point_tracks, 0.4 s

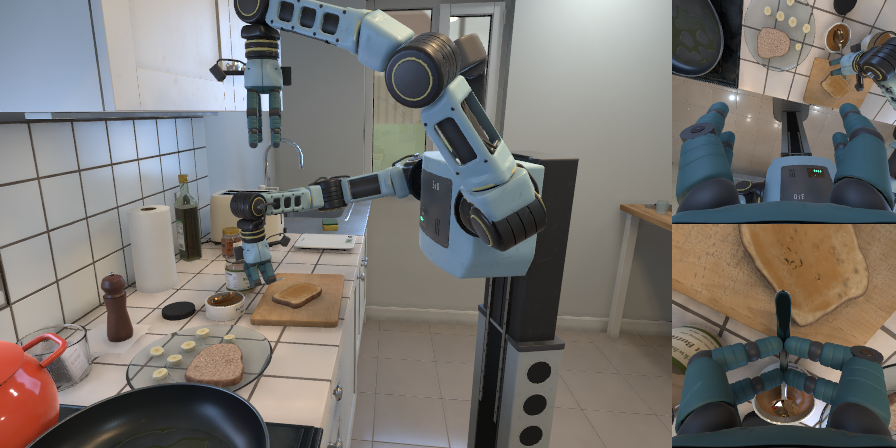R -192 165 1099, 9 95 29, 41 23 -88, 1, tips 19 -9 109, 19 8 108, -19 7 107, -19 -8 108. L -127 -157 781, 1 97 25, -11 -25 96, 112, tips 19 66 131, 19 -66 131, -19 -66 131, -19 66 131. Base. Camera 489, 0 -97 -25
0: (253.8, 243.6, 1.064)
1: (259.4, 285.9, 1.108)
2: (261.5, 288.8, 1.090)
3: (0.019, -0.009, 0.109)
4: (0.019, 0.008, 0.108)
5: (-0.019, 0.007, 0.107)
6: (-0.019, -0.008, 0.108)
10: (262.2, 67.3, 0.750)
11: (267.1, 135.0, 0.844)
12: (263.4, 139.1, 0.717)
13: (0.019, 0.066, 0.131)
14: (0.019, -0.066, 0.131)
15: (-0.019, -0.066, 0.131)
16: (-0.019, 0.066, 0.131)
base: (0.000, 0.000, 0.000)

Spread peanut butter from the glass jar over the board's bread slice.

0: (255.3, 235.3, 1.061)
1: (260.4, 278.2, 1.105)
2: (262.8, 280.9, 1.088)
3: (0.019, -0.006, 0.107)
4: (0.019, 0.004, 0.104)
5: (-0.019, 0.003, 0.105)
6: (-0.019, -0.003, 0.105)
10: (261.1, 67.7, 0.750)
11: (266.2, 135.4, 0.844)
12: (262.3, 139.6, 0.717)
